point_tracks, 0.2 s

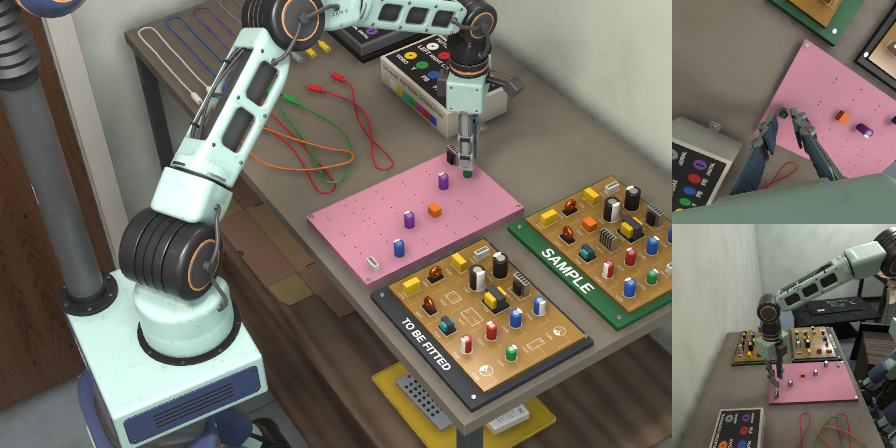R 230 -123 1953, 7 73 68, -25 67 -70, 25. Camera 1312, -7 -73 -68
0: (467.7, 97.0, 1.872)
1: (469.2, 144.4, 1.969)
2: (465.0, 160.6, 1.938)

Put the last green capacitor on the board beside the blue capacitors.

0: (467.6, 100.8, 1.877)
1: (469.2, 147.9, 1.974)
2: (465.0, 164.1, 1.943)
